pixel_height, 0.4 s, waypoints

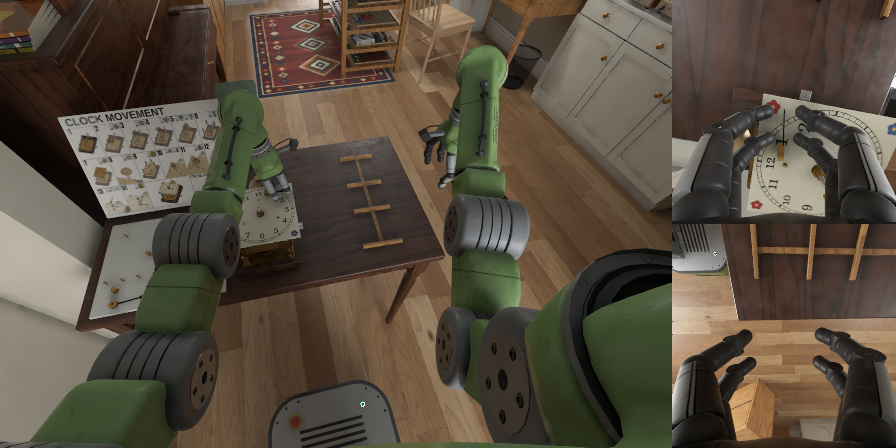R 270 538 536, 0 100 0, -22 0 98, 70, tips 19 -43 147, 18 43 147, -18 43 147, -18 -43 147. L -155 611 540, 16 99 7, 37 0 -93, 23, tips 19 20 146, 18 -20 146, -18 -20 147, -18 20 147. Base. Camera 752, 0 82 57, 100 0 0

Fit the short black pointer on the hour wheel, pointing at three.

R440169213500500500499t500500500i500501500m500500500r500500500 L278185148500500500501i500500500m500500500r500500499
